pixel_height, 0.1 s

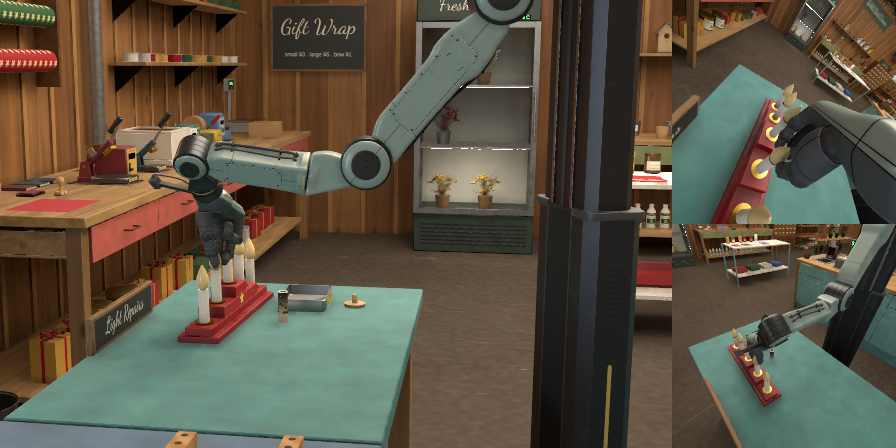R -255 411 1970, -1 100 0, 38 0 93, 13, tips 14 40 147, 31 76 149, 8 70 148, -14 52 67. Camera 567, 0 17 99, 100 0 0

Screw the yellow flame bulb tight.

R215257156500516499487t513516495i498490497m500497499r500500500
